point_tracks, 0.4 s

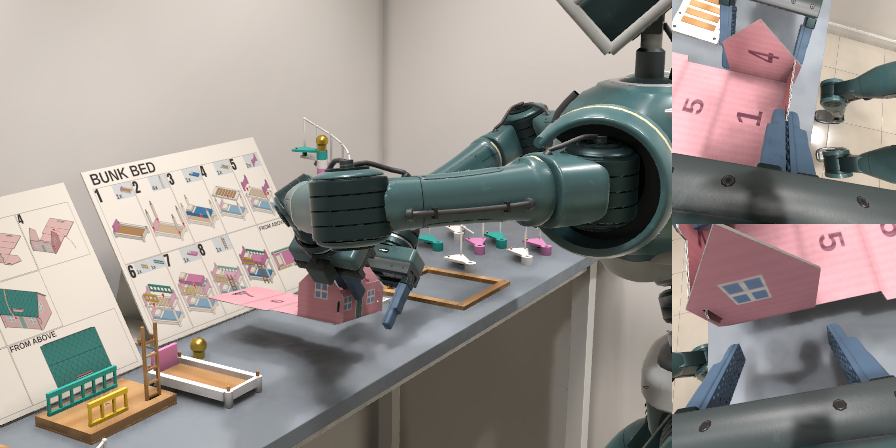R 44 143 1770, -39 83 -40, -84 -14 53, 81. L 28 98 1660, 35 61 71, 84 13 -53, 1. Base. Camera 1409, 0 -97 -24
0: (390.9, 250.1, 1.818)
1: (390.6, 319.6, 1.743)
2: (336.0, 308.1, 1.797)
10: (324.5, 240.4, 1.575)
11: (359.7, 290.2, 1.654)
12: (347.7, 287.9, 1.665)
base: (0.000, 0.000, 0.000)

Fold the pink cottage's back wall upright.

0: (390.9, 250.3, 1.819)
1: (398.4, 321.5, 1.736)
2: (328.5, 306.6, 1.805)
10: (324.5, 240.4, 1.575)
11: (359.4, 290.2, 1.654)
12: (348.0, 287.9, 1.665)
